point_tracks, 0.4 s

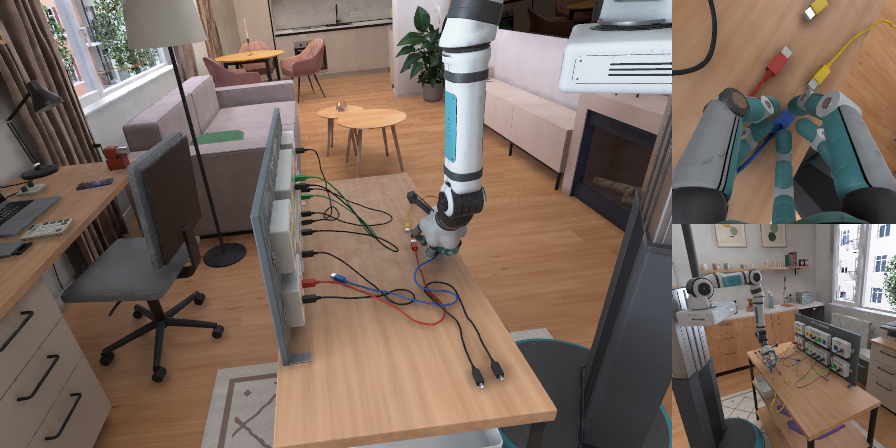R 244 48 1025, 0 39 92, 99 15 -6, 25, tips 0 -20 146, 19 -6 146, 12 17 146, -12 17 146, -20 -7 147. Base. Camera 1410, -9 -87 -48
0: (444.1, 223.4, 0.915)
1: (423.3, 240.8, 1.027)
2: (441.2, 243.5, 1.024)
3: (0.000, -0.020, 0.146)
4: (0.019, -0.006, 0.146)
5: (0.012, 0.017, 0.146)
6: (-0.012, 0.017, 0.146)
7: (-0.020, -0.007, 0.147)
base: (0.000, 0.000, 0.000)

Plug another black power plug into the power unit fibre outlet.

0: (450.8, 223.4, 0.872)
1: (428.3, 241.5, 0.983)
2: (447.3, 244.3, 0.980)
7: (-0.020, -0.006, 0.146)
